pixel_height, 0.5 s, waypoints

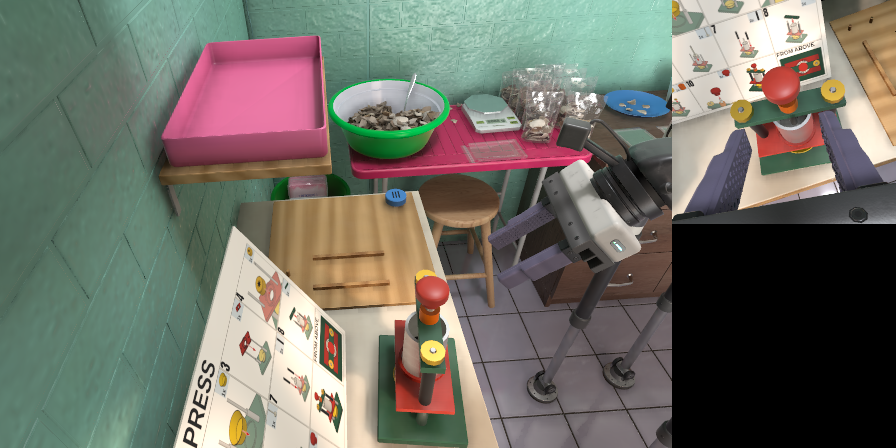R 178 377 365, -71 70 6, 9 0 100, 52. Base. Camera 678, -3 65 76, 100 5 0

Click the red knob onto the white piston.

R518251311500500500500 B500500500
